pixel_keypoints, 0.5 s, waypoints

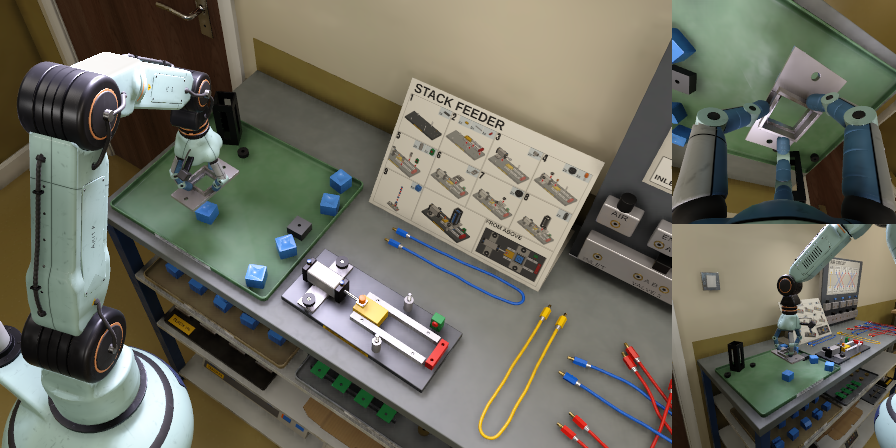R -274 -94 1418, 0 59 80, -77 -51 37, 53, tips 0 -27 145, 34 18 147, -34 18 146. Base. Camera 2104, -1 -60 -80

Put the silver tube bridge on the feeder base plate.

R415424458431493463411471460t500507498i475494492m525494492 B499500500
